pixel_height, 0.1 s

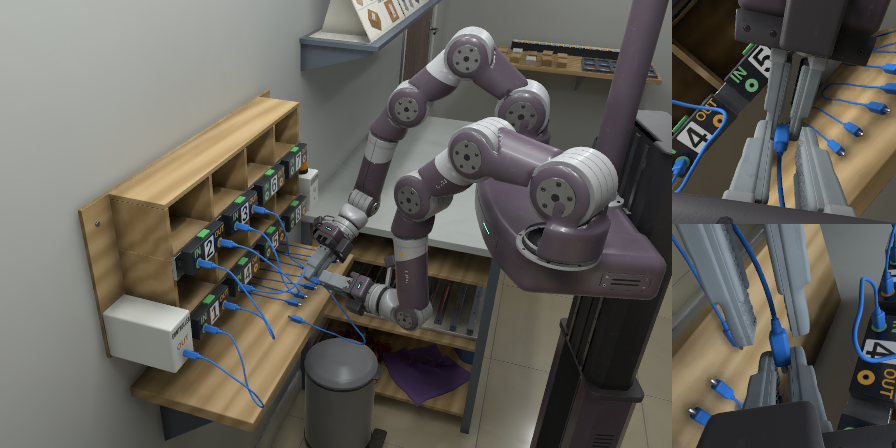R -36 788 1176, -56 58 -59, -41 -82 -41, 12. L 7 782 1146, -80 8 60, 40 82 42, 22. Base. Camera 902, 2 48 88, 100 -3 0

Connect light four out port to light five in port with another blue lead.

R309274114500500500488 L319281114500500499500 B500500500
